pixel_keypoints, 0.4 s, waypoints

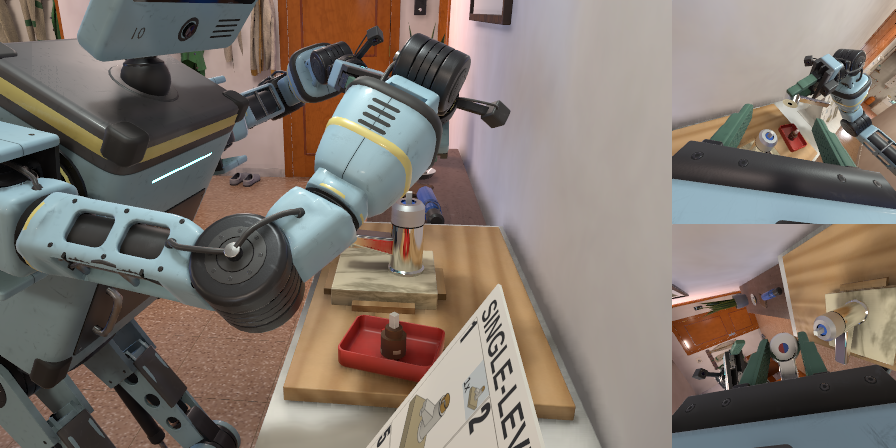R 142 -125 836, 16 24 96, -5 97 -23, 37. L 93 -212 951, 48 51 -71, -81 -6 -59, 80. Base. Camera 470, -1 -93 -36

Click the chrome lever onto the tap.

R552306566575387522575401522 L505267557514289564557305560 B500500500
